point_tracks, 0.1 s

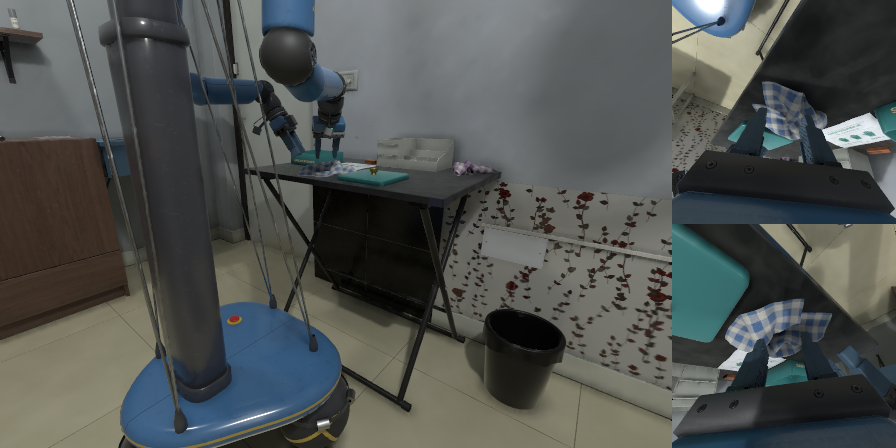R -33 -231 1042, -10 66 75, -98 6 -18, 45. L -131 -250 1105, 50 85 16, 22 -31 93, 46. Base. Camera 922, 0 -95 -31
0: (328.0, 119.0, 0.952)
1: (334.9, 151.9, 1.048)
2: (315.0, 152.4, 1.036)
10: (278.6, 119.1, 1.085)
11: (300.1, 149.6, 1.135)
12: (293.9, 151.4, 1.074)
base: (0.000, 0.000, 0.000)

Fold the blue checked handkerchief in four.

0: (327.6, 120.6, 0.948)
1: (334.0, 153.1, 1.045)
2: (314.1, 153.6, 1.032)
10: (279.4, 120.4, 1.082)
11: (301.4, 150.7, 1.130)
12: (294.7, 152.6, 1.069)
